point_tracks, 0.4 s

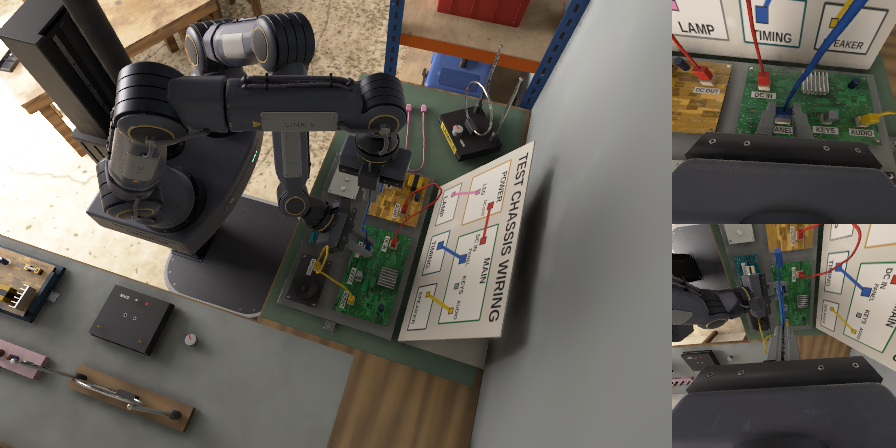R 64 -55 829, 0 50 87, 95 28 -16, 2. L 73 54 1067, 74 50 46, -32 85 -41, 22. Base. Camera 1029, -3 -44 -90
0: (374.8, 151.3, 0.725)
1: (364.4, 191.3, 0.831)
2: (375.7, 194.4, 0.828)
10: (328.2, 220.7, 1.013)
11: (363.5, 253.8, 1.059)
12: (368.6, 238.3, 1.076)
base: (0.000, 0.000, 0.000)

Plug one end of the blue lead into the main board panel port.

0: (375.1, 151.2, 0.725)
1: (365.0, 191.3, 0.831)
2: (375.5, 194.2, 0.828)
10: (328.8, 222.4, 1.021)
11: (364.9, 251.2, 1.072)
12: (367.3, 243.8, 1.081)
